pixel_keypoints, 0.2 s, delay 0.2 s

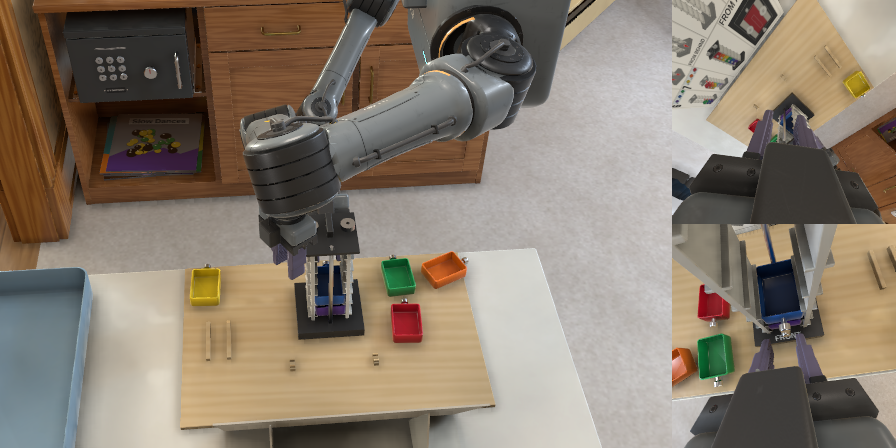R -17 63 1838, 5 99 11, -100 6 -7, 34. L -80 66 1538, -2 70 72, -63 -56 54, 32. Base. Camera 1449, 1 -70 -72

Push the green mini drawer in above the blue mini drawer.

R523438509541524509514527508 L451481501 B500500500
